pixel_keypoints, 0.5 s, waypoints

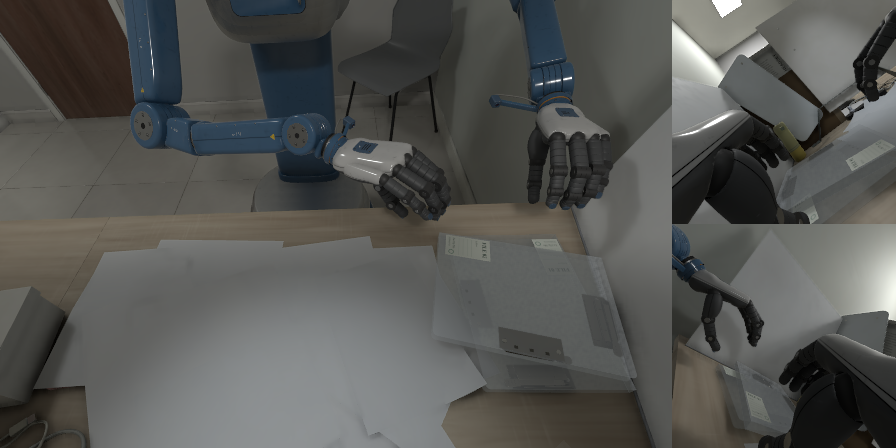R 172 -38 674, 60 74 32, 59 -14 -79, 80, tips 22 15 177, 30 117 178, 6 117 178, -18 118 173, -39 121 155. L 420 -56 664, -8 98 17, 16 -15 98, 81, tips 21 -15 177, 30 -117 178, 6 -117 178, -18 -118 173, -39 -120 155. Camera 1358, -5 -64 -77

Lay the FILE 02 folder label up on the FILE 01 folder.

R522370507545450493580423478t500500500i500500500m500500500r500500500l500500500 L711331542692424520717413512t500500500i499500500r500500500l500500500
